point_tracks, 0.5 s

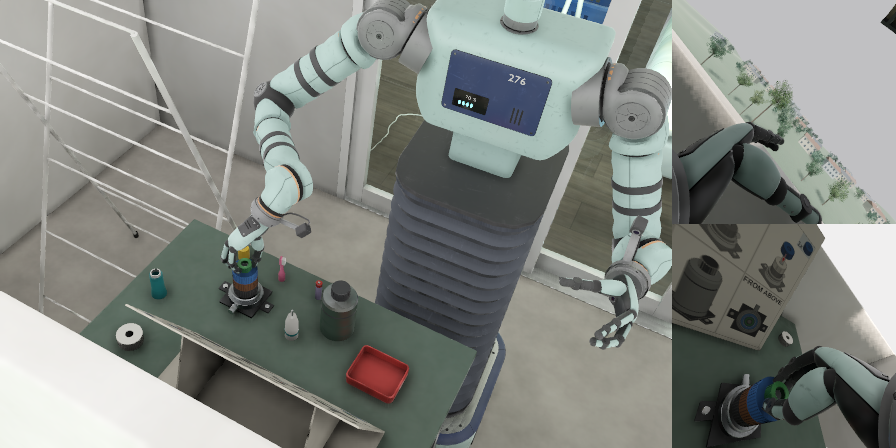R -182 80 1411, -7 69 72, -90 26 -34, 19, tips 16 22 104, 20 53 105, 4 54 105. L 348 119 1003, -95 4 -31, -25 -70 67, 81, tips 13 10 103, 18 -89 104, 3 -89 105. Base. Camera 1188, 6 -69 -72
0: (241.7, 221.7, 1.324)
1: (252.6, 260.8, 1.417)
2: (234.1, 266.3, 1.404)
3: (0.016, 0.022, 0.104)
4: (0.020, 0.053, 0.105)
5: (0.004, 0.054, 0.105)
10: (650.5, 301.4, 1.041)
11: (564.9, 280.7, 1.037)
12: (599.3, 336.2, 0.970)
13: (0.013, 0.010, 0.103)
14: (0.018, -0.089, 0.104)
15: (0.003, -0.089, 0.105)
base: (0.000, 0.000, 0.000)

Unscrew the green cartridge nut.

0: (241.6, 221.4, 1.326)
1: (245.0, 258.7, 1.420)
2: (242.8, 267.6, 1.404)
3: (0.014, 0.051, 0.093)
4: (0.018, 0.039, 0.100)
5: (0.004, 0.040, 0.099)
10: (650.3, 301.2, 1.041)
11: (564.7, 280.6, 1.037)
12: (599.1, 336.1, 0.970)
